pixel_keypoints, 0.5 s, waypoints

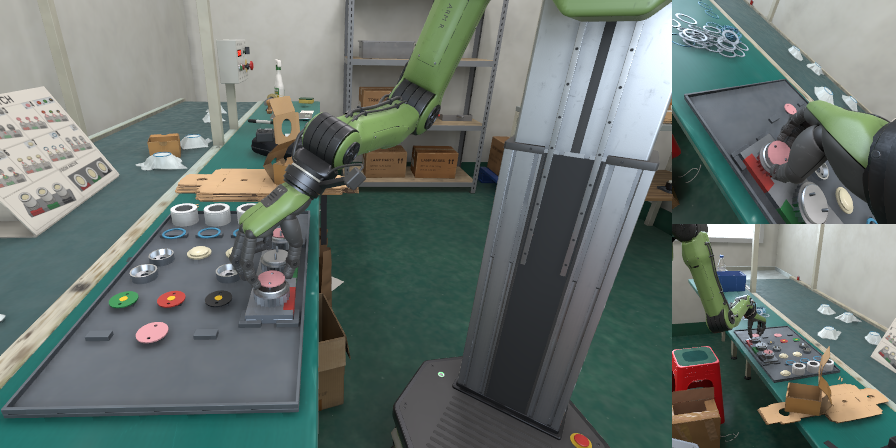R -100 77 598, -3 93 37, -90 14 -42, 37, tips 15 20 124, 24 72 126, 6 71 125, -10 41 62. Base. Camera 1150, 1 -90 -43

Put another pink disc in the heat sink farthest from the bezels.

R432467503453571505414583501t500497500i500504500m500503500r500500500
